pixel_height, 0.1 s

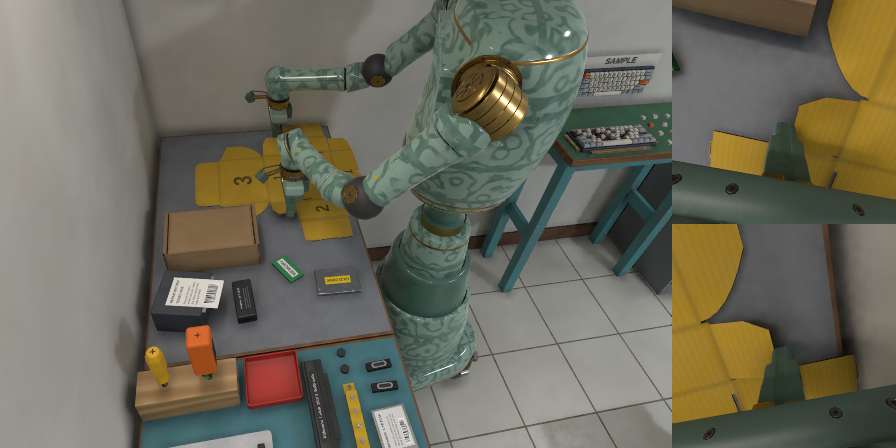R -141 955 1315, -9 99 10, -20 -11 97, 0. L -71 957 961, -5 99 -12, -20 11 97, 0. Base. Camera 990, 4 72 69, 100 -6 0

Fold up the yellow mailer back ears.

R275132045492499498500 L289205045508500502501 B500500500
